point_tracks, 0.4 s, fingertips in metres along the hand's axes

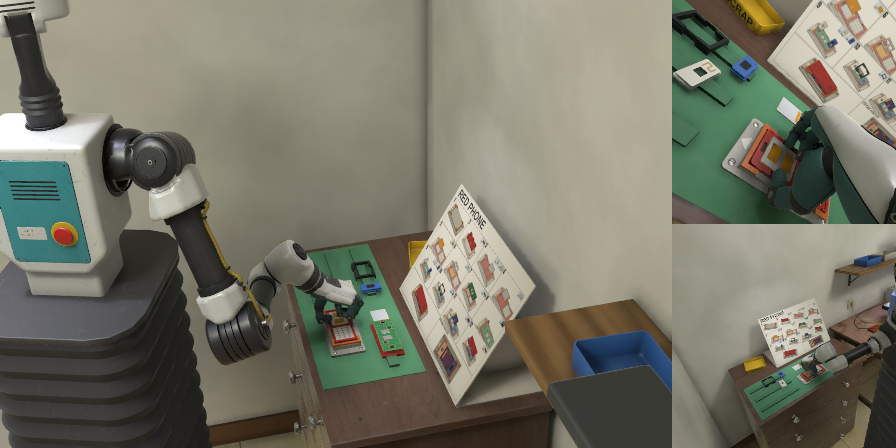R 9 218 1950, 7 86 51, 96 -19 19, 17, tips 17 24 107, 17 68 108, 6 44 69, -10 41 61, -21 40 55. Base. Camera 1196, -5 -86 -51
0: (335.4, 275.7, 1.888)
1: (330.8, 321.5, 1.946)
2: (346.8, 318.0, 1.953)
3 thumb: (0.017, 0.024, 0.107)
4 index: (0.017, 0.068, 0.108)
5 middle: (0.006, 0.044, 0.069)
6 ring: (-0.010, 0.041, 0.061)
7 little: (-0.021, 0.040, 0.055)
base: (0.000, 0.000, 0.000)

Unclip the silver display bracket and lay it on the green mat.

0: (335.7, 276.7, 1.888)
1: (328.6, 323.0, 1.945)
2: (349.6, 318.5, 1.954)
3 thumb: (0.016, 0.016, 0.107)
4 index: (0.016, 0.076, 0.108)
5 middle: (0.006, 0.044, 0.072)
6 ring: (-0.010, 0.041, 0.063)
7 little: (-0.021, 0.040, 0.057)
